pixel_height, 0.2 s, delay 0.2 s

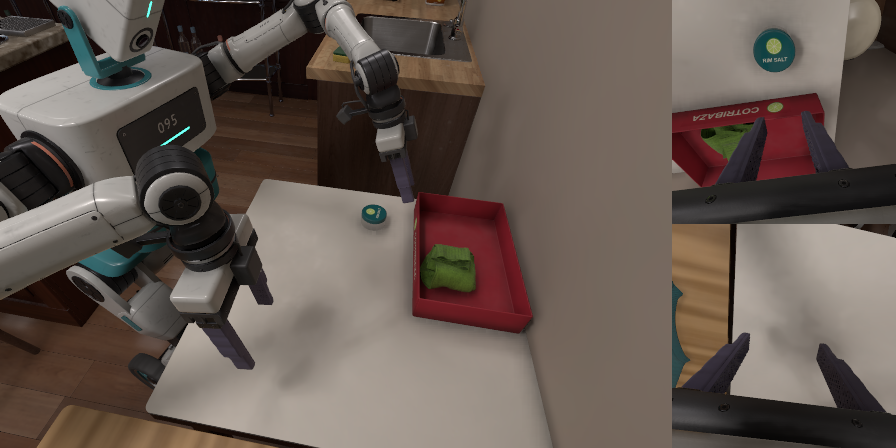R -100 468 259, 17 98 -2, 12 0 99, 90. L 175 479 604, 37 93 -6, 16 0 99, 48. Base. Camera 595, 3 70 71, 100 -4 0

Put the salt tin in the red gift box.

R253327127 L398188111500500500540 B500500500
